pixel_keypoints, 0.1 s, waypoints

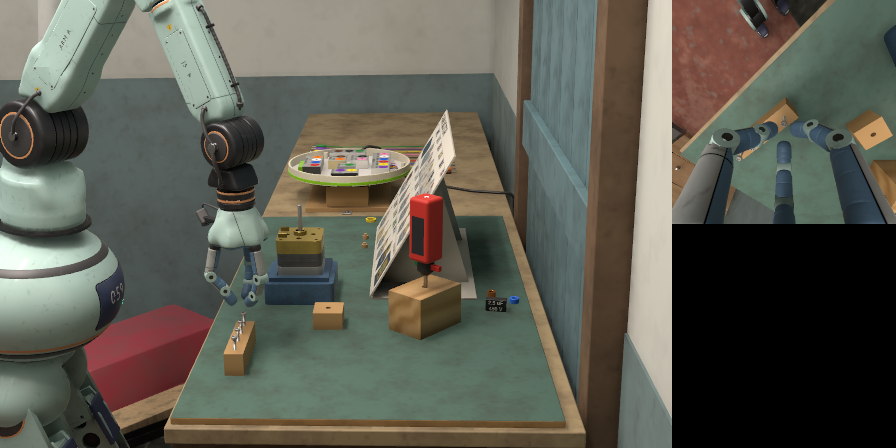R -150 115 1656, 3 96 29, 97 -11 24, 18, tips 0 -17 146, 15 9 147, -14 8 146. Base. Camera 693, -2 -96 -29

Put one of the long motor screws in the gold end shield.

R402505502395613502418609502t500500500i500500500m499500500 B500501500
